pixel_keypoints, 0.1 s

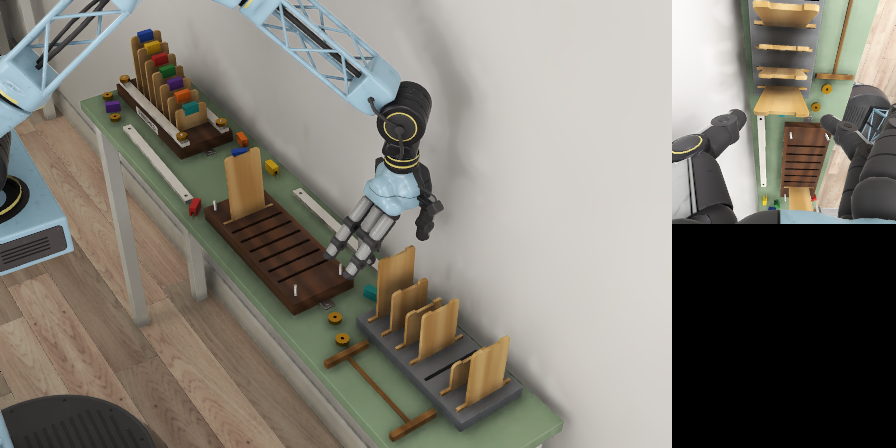R 110 34 1669, 0 77 63, -82 36 -44, 97, tips 0 -62 176, 30 125 157, 0 59 178, -30 125 157. Base. Camera 1284, 0 -77 -63

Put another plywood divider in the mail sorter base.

R562450501585510502532547501t500500500i500500500r500500500
